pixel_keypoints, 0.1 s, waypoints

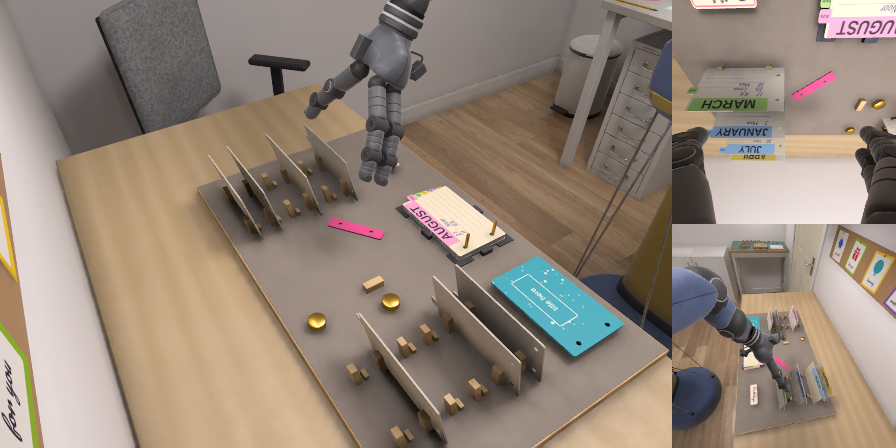R 6 -127 772, -44 81 38, 45 57 -69, 152, tips 0 -106 168, 15 104 170, -15 105 169. Base. Camera 571, -3 -74 -67

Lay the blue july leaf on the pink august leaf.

R473277519419349510460422509t500500500i500500500m500501499 B500500500
